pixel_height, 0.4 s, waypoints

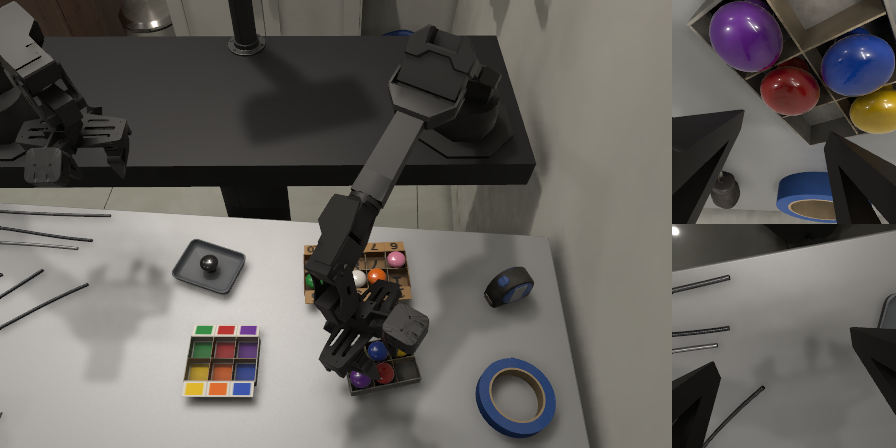R -373 635 546, 2 100 2, 100 -2 2, 66. L 76 749 278, 41 86 -29, 58 -1 82, 42. Camera 805, 0 82 58, 100 0 0

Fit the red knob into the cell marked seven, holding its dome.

R099173170500500500500 L383368036501500499499
